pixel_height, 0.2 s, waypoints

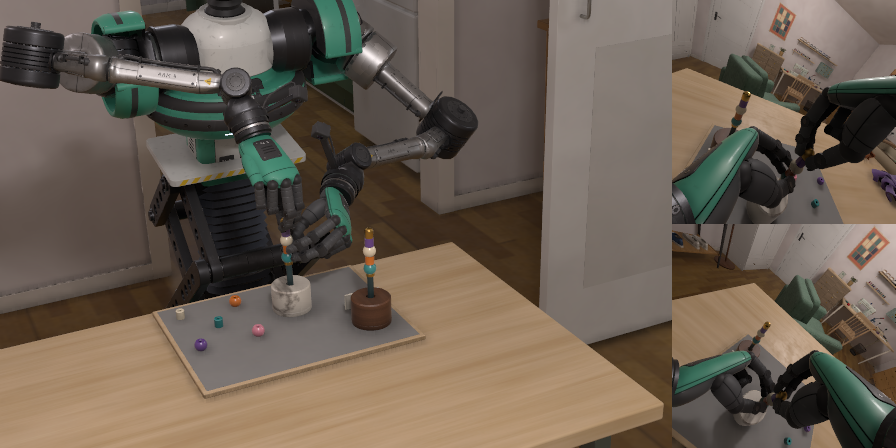R -113 719 1614, 1 100 1, 51 1 -86, 4, tips 15 37 124, 23 56 125, 6 57 126, -10 40 59, -21 40 54. L -104 770 1615, -76 42 -50, -55 -1 83, 8, tips 15 -34 124, 24 -57 125, 6 -57 124, -10 -43 56, -22 -42 51. Base. Camera 884, -2 41 91, 100 4 0

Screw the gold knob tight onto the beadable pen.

R284220165500560501496t500512496i499495498m500493497r500501499l500501498 L292248113500500499492t500490497i498506498m499508496r499500500l501501500 B500500500
